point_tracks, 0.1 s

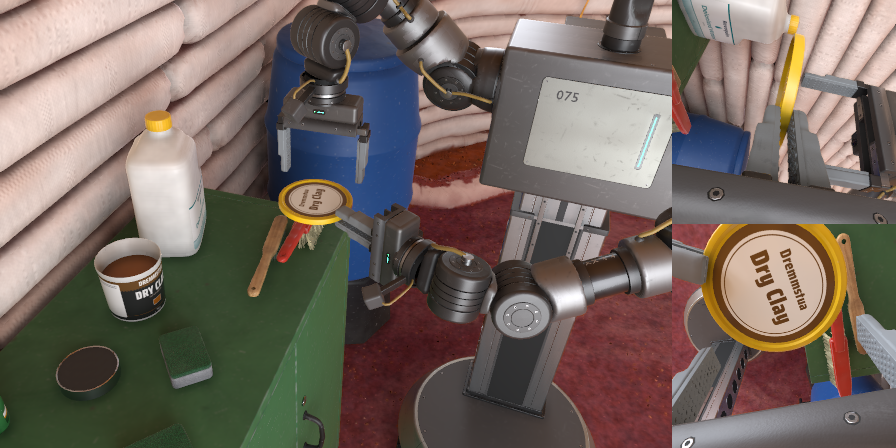R -21 -88 944, -3 81 58, -97 -17 19, 110. L 14 -8 902, -71 -43 56, 3 -81 -59, 8. Camera 768, 3 -81 -59
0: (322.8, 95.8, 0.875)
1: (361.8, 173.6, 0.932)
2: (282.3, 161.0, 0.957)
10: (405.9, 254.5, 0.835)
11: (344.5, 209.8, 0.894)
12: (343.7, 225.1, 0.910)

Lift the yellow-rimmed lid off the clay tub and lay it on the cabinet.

0: (322.3, 107.0, 0.886)
1: (360.9, 183.2, 0.943)
2: (282.4, 170.5, 0.968)
10: (405.7, 254.7, 0.835)
11: (344.3, 210.8, 0.894)
12: (343.6, 224.4, 0.909)
